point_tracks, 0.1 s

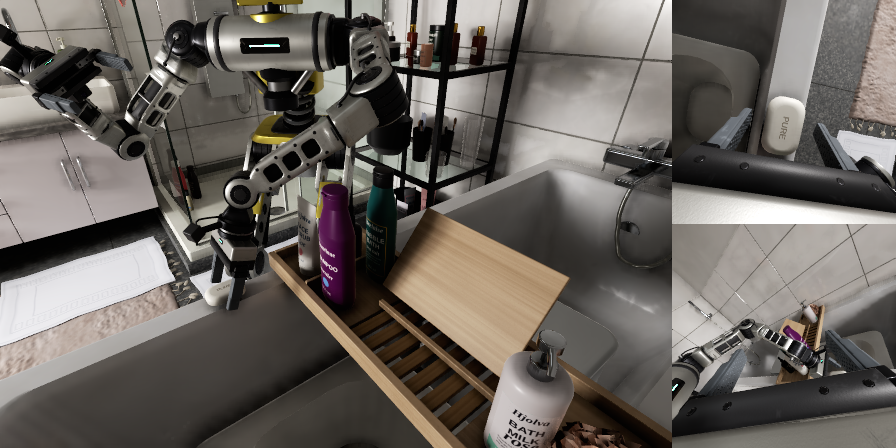R -403 -237 625, 89 30 -35, -44 77 -46, 110. L -220 129 724, -26 91 31, -56 -41 72, 87. Camera 1048, -3 -86 -50
0: (53.9, 72.4, 0.666)
1: (124.9, 61.8, 0.655)
2: (68.2, 107.4, 0.595)
10: (234.0, 233.5, 0.686)
11: (214.7, 274.8, 0.762)
12: (233.0, 304.0, 0.685)

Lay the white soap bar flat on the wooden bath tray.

10: (234.0, 233.4, 0.686)
11: (216.6, 277.9, 0.753)
12: (230.7, 300.2, 0.694)
